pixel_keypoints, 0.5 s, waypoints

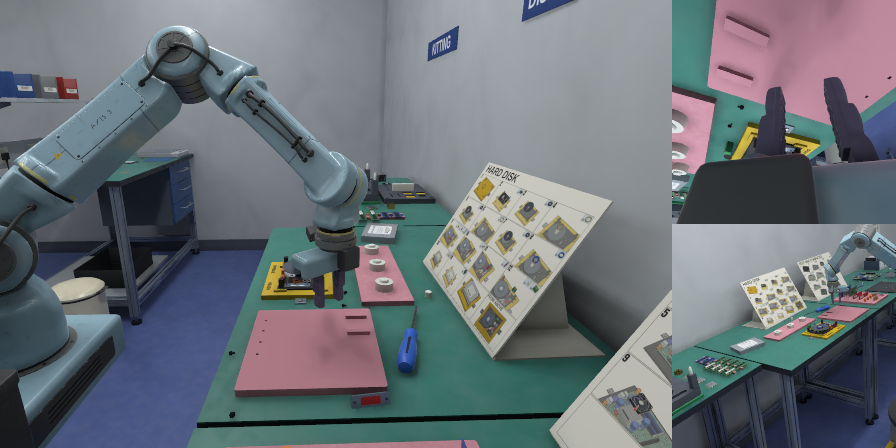R 0 120 685, 0 96 29, -77 19 -61, 30. Base. Camera 1219, 0 -96 -29

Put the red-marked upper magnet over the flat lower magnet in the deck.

R553585244562692269538715257
